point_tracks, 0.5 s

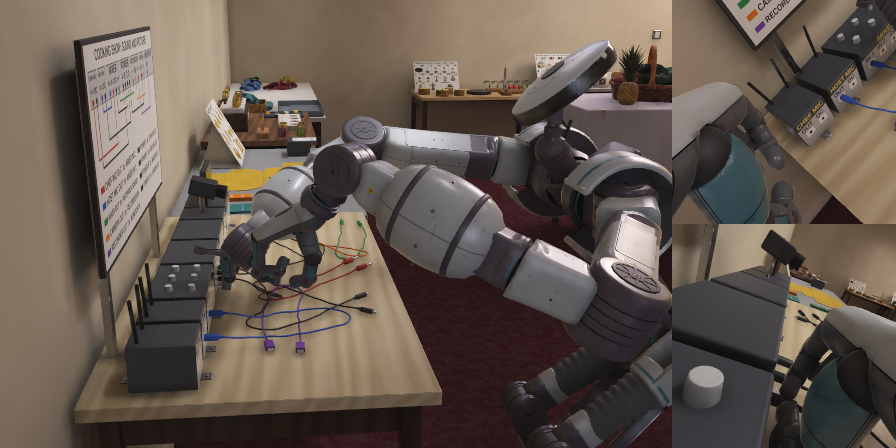R -275 141 1773, -26 75 61, 2 -63 78, 0, tips 23 43 133, 27 68 136, 9 56 78. L -89 110 1211, 0 95 30, 96 9 -28, 6, tips 24 -39 133, 26 -77 135, 9 -54 93. Base. Camera 702, 0 -95 -30
0: (233.9, 243.9, 1.700)
1: (225.3, 281.5, 1.765)
2: (226.4, 276.0, 1.781)
3: (0.023, 0.043, 0.133)
4: (0.027, 0.068, 0.136)
5: (0.009, 0.056, 0.078)
10: (281.6, 220.1, 1.175)
11: (290.3, 287.4, 1.208)
12: (276.3, 285.7, 1.215)
13: (0.024, -0.039, 0.133)
14: (0.026, -0.077, 0.135)
15: (0.009, -0.054, 0.093)
base: (0.000, 0.000, 0.000)

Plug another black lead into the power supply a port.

0: (230.9, 244.0, 1.700)
1: (222.5, 281.6, 1.766)
2: (223.7, 276.1, 1.781)
3: (0.028, 0.063, 0.122)
4: (0.031, 0.050, 0.125)
5: (0.009, 0.056, 0.077)
10: (281.1, 220.5, 1.176)
11: (289.8, 287.7, 1.208)
12: (275.9, 286.1, 1.215)
